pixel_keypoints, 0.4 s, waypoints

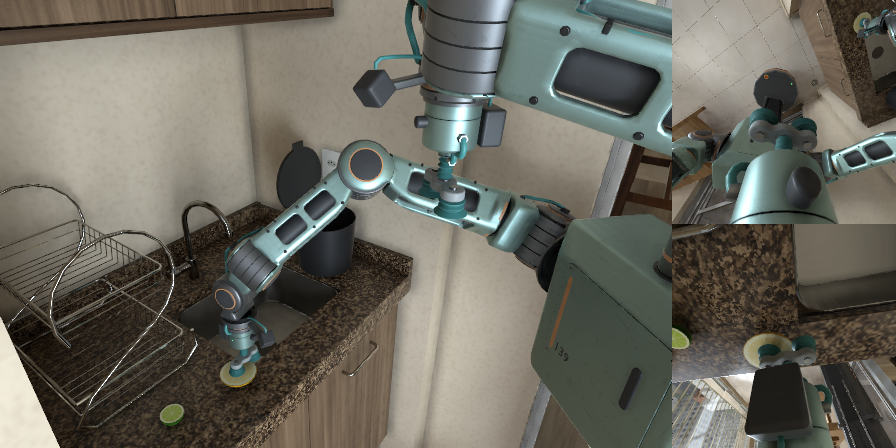R -187 288 921, -1 89 46, 51 -39 77, 0. L 109 -23 463, 0 88 47, -16 -47 87, 40. Camera 728, 0 -88 -47

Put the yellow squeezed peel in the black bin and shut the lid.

R409603500411677502417669501 L621286500597447500618483500
